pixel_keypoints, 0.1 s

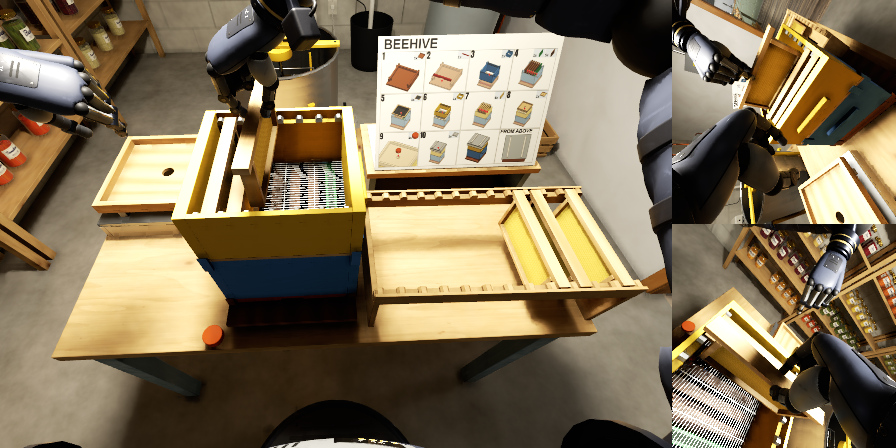R -121 -167 461, 0 43 90, -100 6 -3, 8, tips 17 30 125, 15 61 125, 7 45 63, -10 43 56, -22 42 51. L -352 -140 474, -2 19 98, -100 4 -3, 22, tips 15 -21 124, 15 -73 126, 6 -44 74, -10 -40 66, -22 -39 59. Base. Camera 703, 0 -59 -81

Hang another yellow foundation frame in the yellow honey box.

R400258585428360566415361566t501520494i503480492m500500500r500500500l500500500 L191284500t500500500i500500500m500500500r500500500l500500500 B500500500
